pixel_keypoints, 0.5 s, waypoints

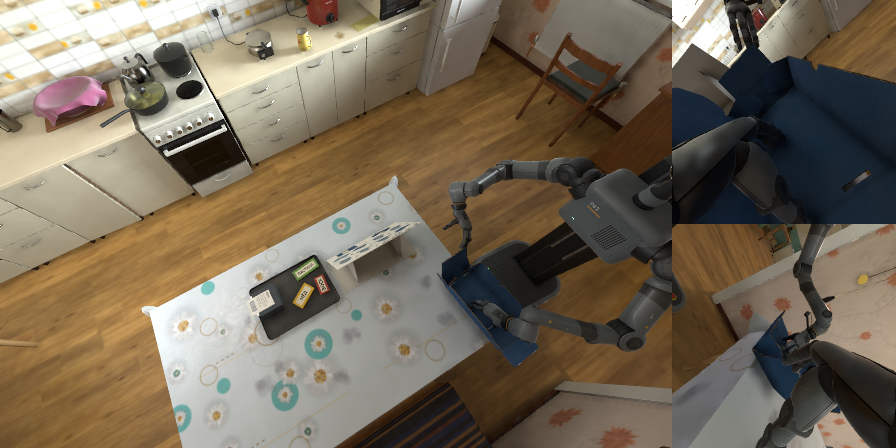R 559 57 1355, -30 75 59, 55 64 -53, 96, tips 16 -13 122, 29 106 123, 6 107 124, -18 107 121. L 672 408 1297, 0 48 88, 53 74 -41, 96, tips 17 13 122, 29 -106 123, 6 -107 124, -18 -107 121. Base. Camera 1403, -7 -44 -89

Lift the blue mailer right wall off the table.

R632488499608505500627530500t500500500i500500500m500500501r500500500 L662625489658649491642622487t500481501i498518501m500512500r501512500 B500500500
